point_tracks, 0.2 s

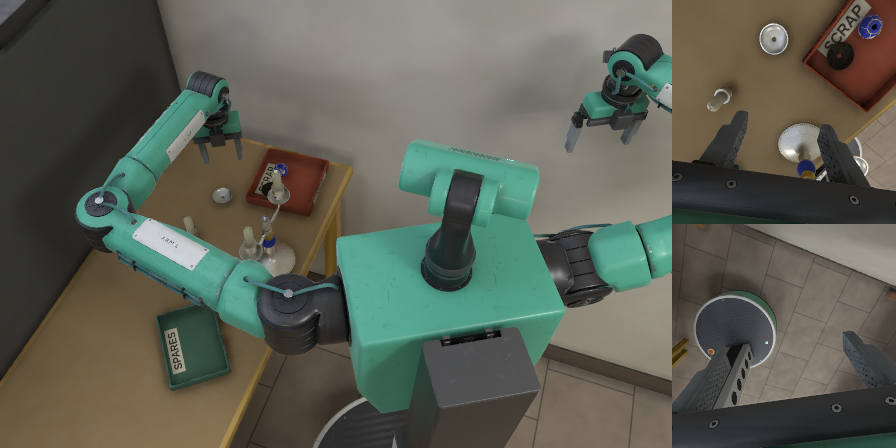R 531 -167 1326, 1 59 81, 98 -15 9, 110. L -273 -165 1579, 2 60 80, 99 -15 9, 68. Base. Camera 2207, -1 -59 -81
0: (617.2, 96.2, 1.229)
1: (566.7, 144.9, 1.320)
2: (627.4, 136.2, 1.332)
10: (213.6, 118.8, 1.482)
11: (240.2, 152.3, 1.582)
12: (203.5, 157.3, 1.575)
base: (0.000, 0.000, 0.000)

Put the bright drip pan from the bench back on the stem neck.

0: (617.2, 96.2, 1.229)
1: (566.7, 144.9, 1.320)
2: (627.5, 136.3, 1.332)
10: (209.3, 125.9, 1.544)
11: (234.9, 157.1, 1.646)
12: (199.6, 162.6, 1.636)
